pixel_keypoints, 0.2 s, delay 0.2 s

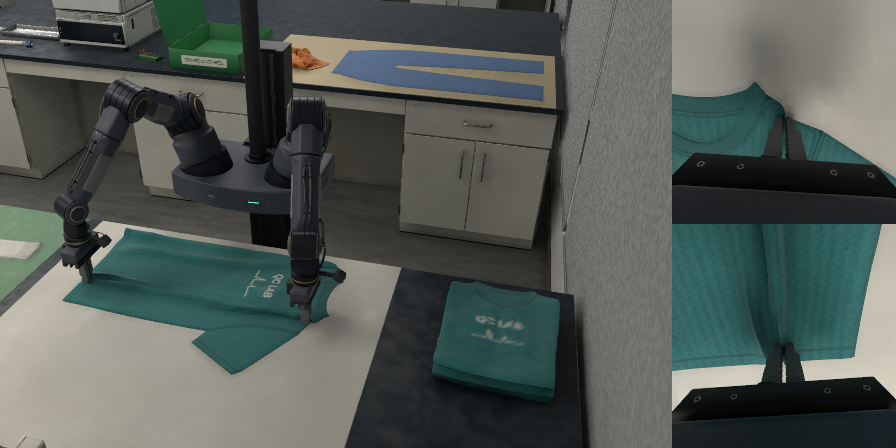R -683 148 1854, -1 84 54, -26 52 -81, 4. L -76 239 1715, -1 85 53, -26 51 -82, 4. Base. Camera 1128, 0 -85 -53

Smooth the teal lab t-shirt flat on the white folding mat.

R244522501254573499251579502 L470579500469638502471632499 B500500500
